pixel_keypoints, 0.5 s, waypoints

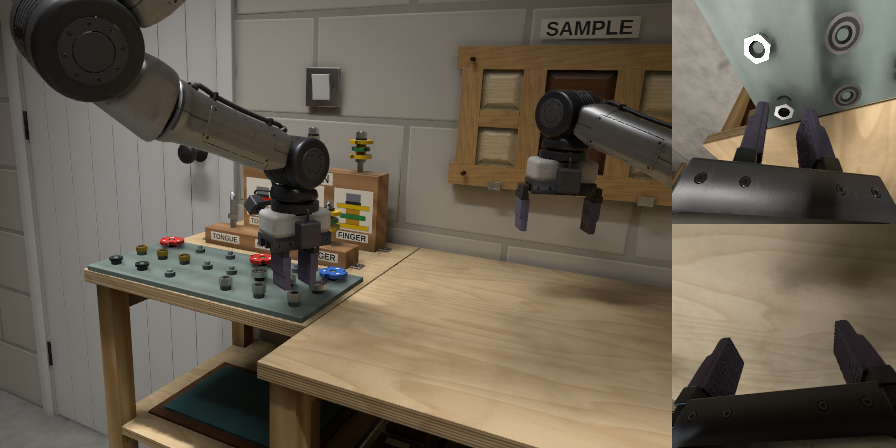R 352 -2 880, -3 97 24, 100 5 -7, 94. L -62 79 816, -3 97 24, 84 -11 54, 31. Base. Camera 325, 3 -97 -24

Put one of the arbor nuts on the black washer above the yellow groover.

R725386500 L459483506470594504445602509 B500500500
